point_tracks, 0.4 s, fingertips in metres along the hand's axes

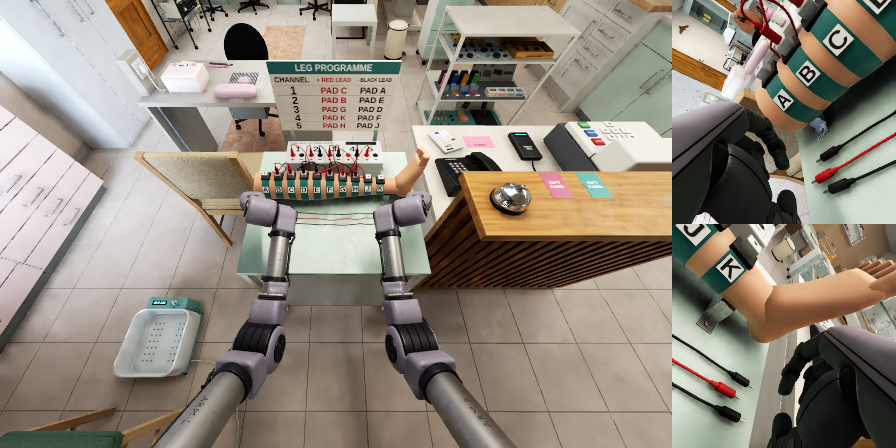R 273 -34 784, 35 47 81, 24 -88 41, 7, tips 15 30 108, 22 62 109, 5 43 74, -11 40 66, -27 38 60. L -276 -33 785, -35 47 81, 24 88 -41, 9, tips 15 -29 109, 22 -63 110, 5 -44 74, -11 -40 66, -27 -38 59. Base. Head 0 60. Camera 1579, 0 -50 -87
0: (410.4, 193.6, 0.687)
1: (412.8, 216.8, 0.778)
2: (413.5, 210.1, 0.790)
3 thumb: (0.015, 0.030, 0.108)
4 index: (0.022, 0.062, 0.109)
5 middle: (0.005, 0.043, 0.074)
6 ring: (-0.011, 0.040, 0.066)
7 little: (-0.027, 0.038, 0.060)
10: (258.6, 193.7, 0.688)
11: (256.6, 217.1, 0.779)
12: (255.8, 209.9, 0.791)
13 thumb: (0.015, -0.029, 0.109)
14 index: (0.022, -0.063, 0.110)
15 middle: (0.005, -0.044, 0.074)
16 ring: (-0.011, -0.040, 0.066)
17 little: (-0.027, -0.038, 0.059)
base: (0.000, 0.000, 0.000)
head: (0.002, 1.048)

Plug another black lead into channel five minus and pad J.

0: (403.3, 201.6, 0.730)
1: (411.9, 221.5, 0.815)
2: (412.6, 214.9, 0.825)
10: (266.8, 201.5, 0.733)
11: (258.3, 221.5, 0.817)
12: (257.6, 214.3, 0.828)
13 thumb: (0.015, -0.030, 0.109)
14 index: (0.022, -0.064, 0.110)
head: (0.005, 1.048)
